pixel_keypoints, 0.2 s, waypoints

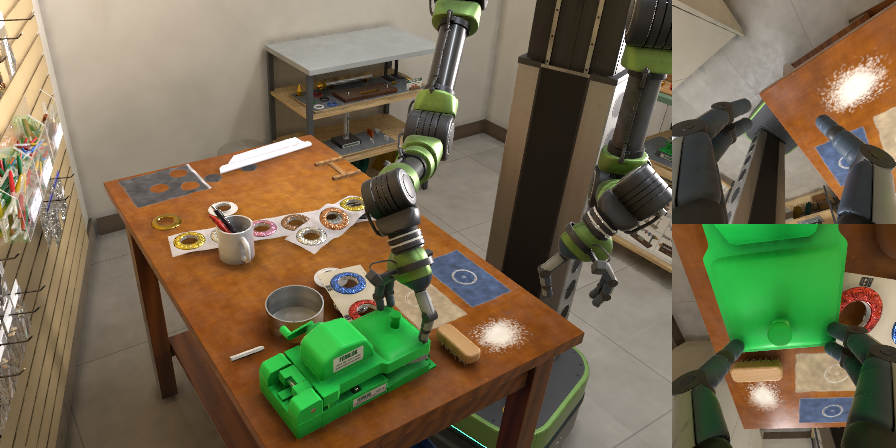R 123 171 1135, -3 85 52, -56 -44 70, 90, tips 0 -54 145, 12 54 145, -12 53 145. L 445 132 1181, -1 85 52, -99 -7 9, 70, tips 0 44 144, 12 -43 145, -12 -43 145. Base. Camera 827, 1 -85 -53

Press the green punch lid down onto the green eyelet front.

R571561499584666501548619498t500502501i500497502m500498502 L746527498710603499756608499t500500500i500500500m500500500 B500501500
